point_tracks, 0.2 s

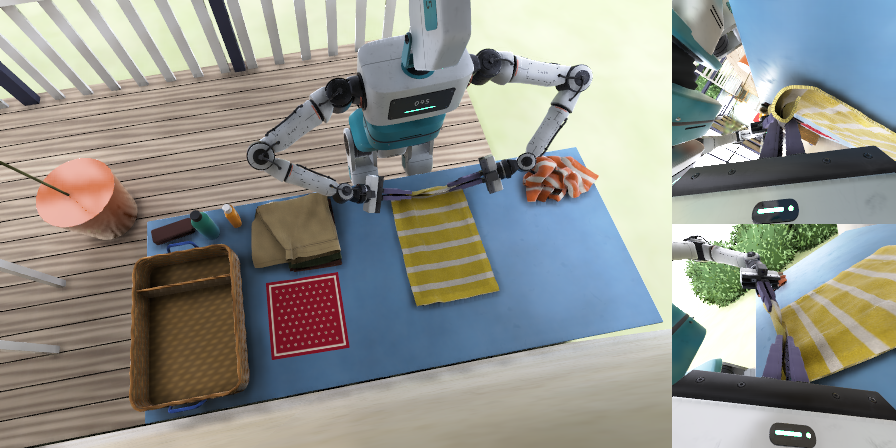R 263 -108 1368, 93 -1 38, -8 97 24, 7. L 426 -138 1374, -90 29 32, 38 89 25, 6. Base. Camera 1296, -3 -37 -93
0: (377.5, 193.1, 1.322)
1: (406.7, 190.0, 1.365)
2: (405.8, 197.2, 1.371)
10: (483.5, 174.9, 1.336)
11: (451.1, 188.9, 1.377)
12: (449.0, 182.5, 1.371)
base: (0.000, 0.000, 0.000)

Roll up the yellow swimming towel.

0: (377.4, 192.6, 1.323)
1: (407.2, 190.4, 1.361)
2: (405.0, 196.2, 1.375)
10: (483.4, 174.8, 1.337)
11: (450.9, 188.1, 1.382)
12: (449.2, 183.1, 1.368)
